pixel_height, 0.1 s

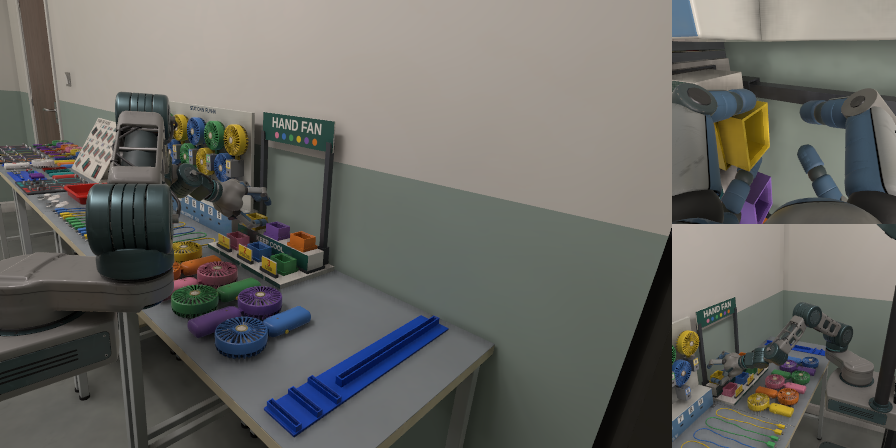R -210 341 1207, 63 40 66, 71 -64 -29, 66, tips 0 -51 157, 35 0 154, 0 35 154, -50 0 157. Base. Camera 464, 2 30 95, 100 -7 0

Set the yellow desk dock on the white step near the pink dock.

R257207124505500494501t500498500i501500500m500501500r499500500 B500500500
